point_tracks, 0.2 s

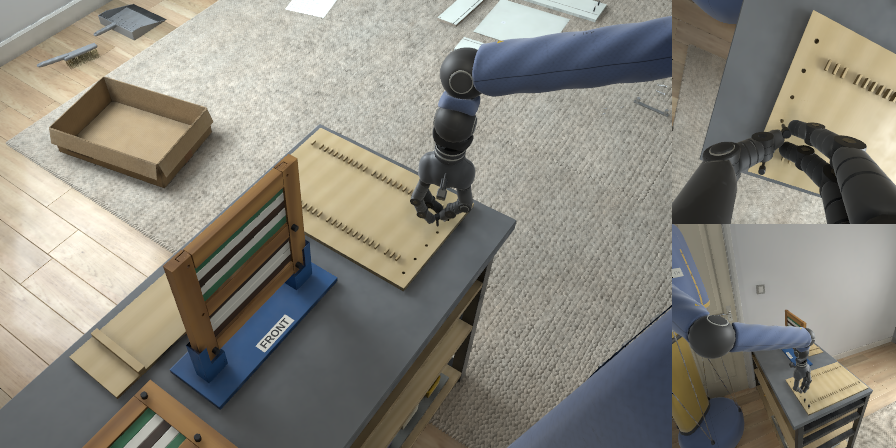R 220 -26 1477, 1 61 79, -95 -23 19, 0, tips 0 -11 176, 15 14 178, -15 5 176. Base. Camera 1189, -2 -65 -76
0: (445.1, 173.2, 1.382)
1: (443.1, 212.1, 1.475)
2: (433.8, 209.9, 1.479)
3: (0.000, -0.011, 0.176)
4: (0.015, 0.014, 0.178)
5: (-0.015, 0.005, 0.176)
base: (0.000, 0.000, 0.000)

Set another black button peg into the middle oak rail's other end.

0: (442.2, 174.3, 1.356)
1: (435.2, 214.4, 1.448)
2: (426.1, 211.3, 1.451)
3: (0.000, -0.004, 0.173)
4: (0.015, 0.004, 0.175)
5: (-0.015, 0.004, 0.175)
base: (0.000, 0.000, 0.001)
